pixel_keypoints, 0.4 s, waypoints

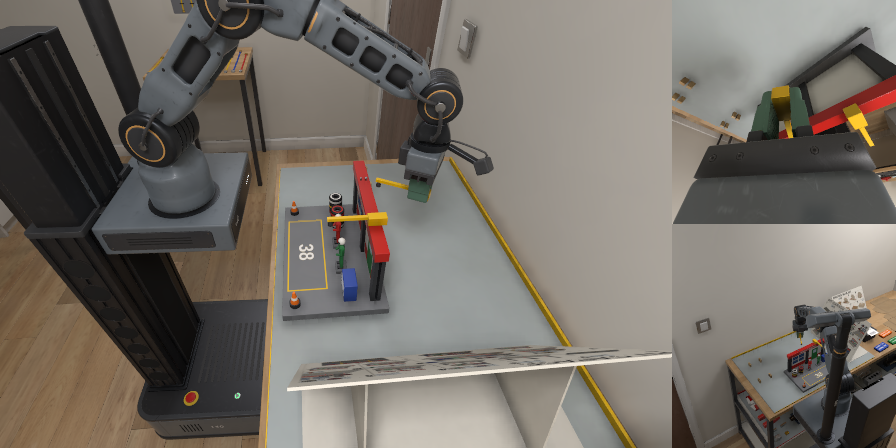R 165 -65 685, 0 75 67, -42 60 -68, 17. Base. Camera 609, 1 -74 -67

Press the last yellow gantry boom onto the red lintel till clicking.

R543334562537412548539420564 B500500500
